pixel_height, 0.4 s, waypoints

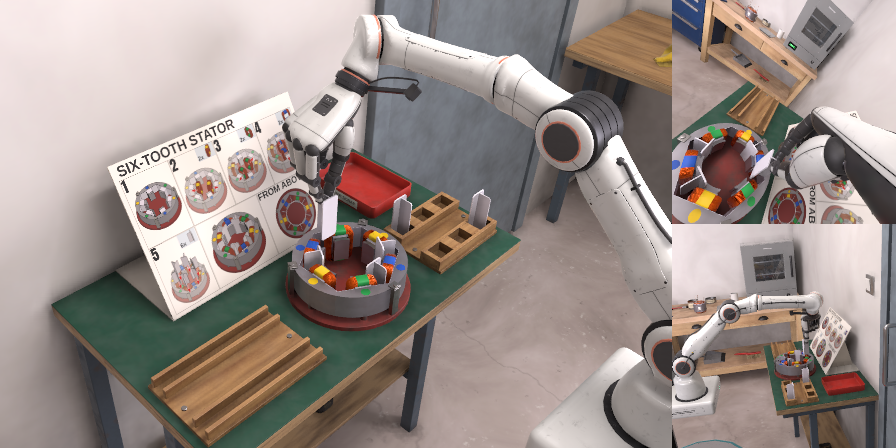R 6 784 1116, -2 100 -4, -73 -4 -68, 0, tips 29 58 177, 30 77 177, 8 57 91, -14 53 84, -30 54 77. Base. Camera 961, 3 61 79, 100 -4 0

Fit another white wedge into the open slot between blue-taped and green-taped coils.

R320197161500500500500t501508497i500494498m500500500r499500499l500500501 B500500500
